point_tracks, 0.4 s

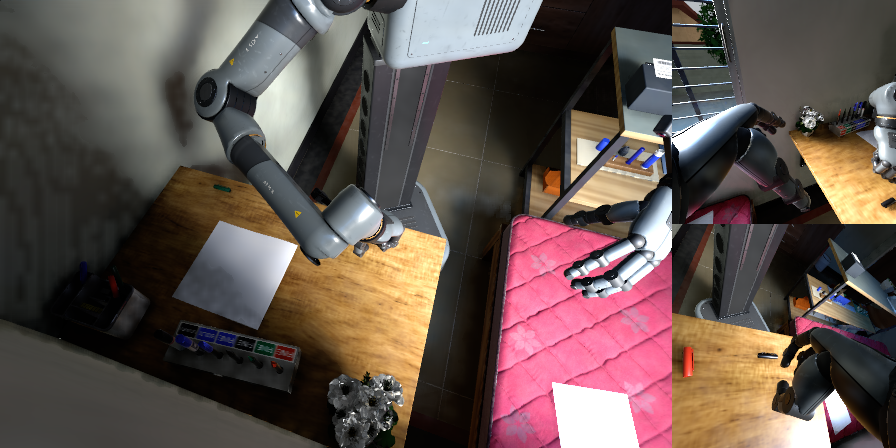R 74 47 752, -12 62 77, 76 -44 47, 10, tips 18 28 107, 26 64 109, 6 44 74, -13 40 66. L 365 35 541, -62 34 71, 34 -70 62, 96, tips 17 13 122, 29 -106 123, 6 -107 125, -18 -107 121. Base. Camera 754, -1 -51 -86
0: (382.4, 208.0, 0.660)
1: (364.8, 248.5, 0.745)
2: (374.9, 241.9, 0.759)
3: (0.018, 0.028, 0.107)
4: (0.026, 0.064, 0.109)
5: (0.006, 0.044, 0.074)
6: (-0.013, 0.040, 0.066)
10: (676.9, 218.7, 0.455)
11: (571.2, 219.2, 0.577)
12: (577.7, 276.2, 0.505)
13: (0.017, 0.013, 0.122)
14: (0.029, -0.106, 0.123)
15: (0.006, -0.107, 0.125)
16: (-0.018, -0.107, 0.121)
base: (0.000, 0.000, 0.000)

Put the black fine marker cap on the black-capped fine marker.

0: (408.9, 212.1, 0.681)
1: (384.5, 242.9, 0.778)
2: (391.8, 234.2, 0.792)
3: (0.018, 0.028, 0.108)
4: (0.025, 0.064, 0.109)
6: (-0.013, 0.040, 0.067)
10: (677.0, 218.8, 0.455)
11: (571.3, 219.1, 0.577)
12: (577.7, 276.2, 0.505)
